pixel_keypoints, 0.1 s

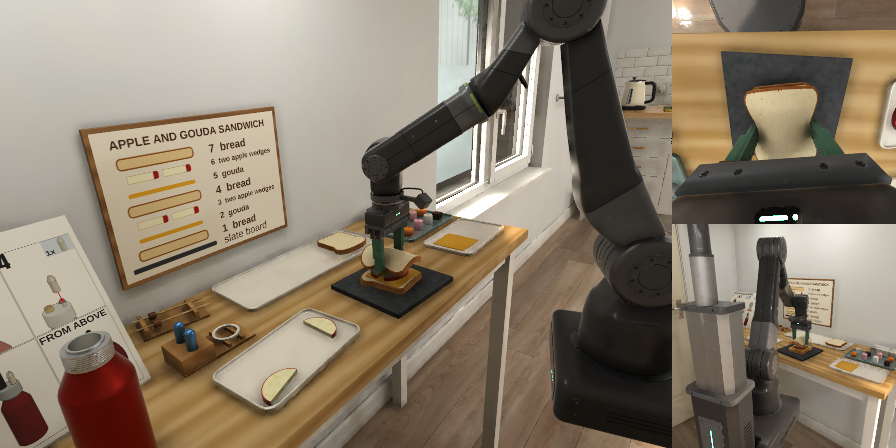R 118 76 894, 8 94 33, -61 31 -73, 71. Base. Camera 1294, -7 -94 -34

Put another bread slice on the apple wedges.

R550479506561546502542567508 B500500500
